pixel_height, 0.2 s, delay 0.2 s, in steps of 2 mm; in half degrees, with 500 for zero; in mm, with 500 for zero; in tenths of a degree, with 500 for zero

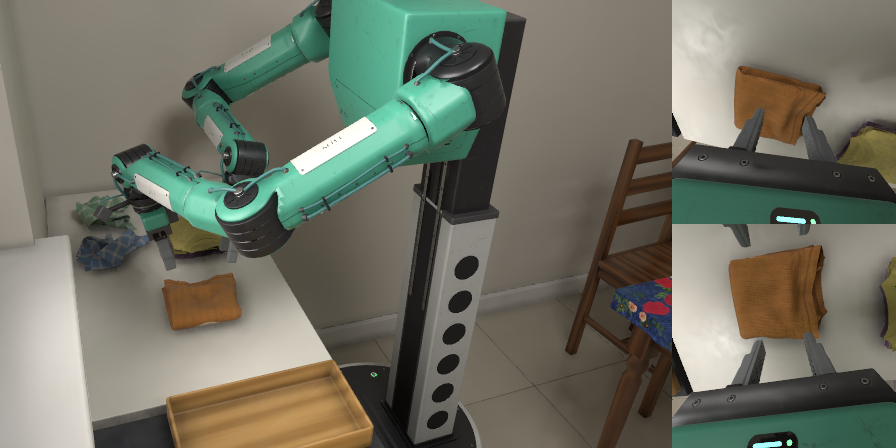R -182 737 1178, -17 97 -17, -38 9 92, 50. L -302 738 1139, 23 97 -2, -38 11 92, 50. Base. Camera 1633, 3 49 87, 100 -7 0

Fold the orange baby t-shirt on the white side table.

R233263451511500503500 L170271450511500503500 B500500500
